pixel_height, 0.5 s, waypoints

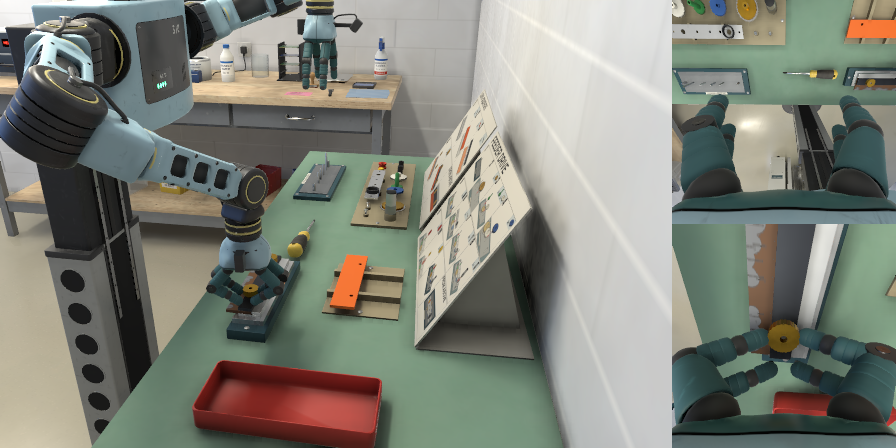R -150 534 837, 0 100 0, 100 0 -5, 23, tips 19 -19 109, 19 19 109, -19 14 107, -19 -14 107. L -34 222 1274, 0 100 0, -18 0 -98, 112, tips 19 66 131, 19 -66 131, -19 -66 131, -19 66 131. Base. Camera 577, 0 41 91, 100 0 0

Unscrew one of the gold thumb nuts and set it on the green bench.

R256302044500424500507t500496500i500504500m500505500r500495500 L320077355500500500500 B500500500
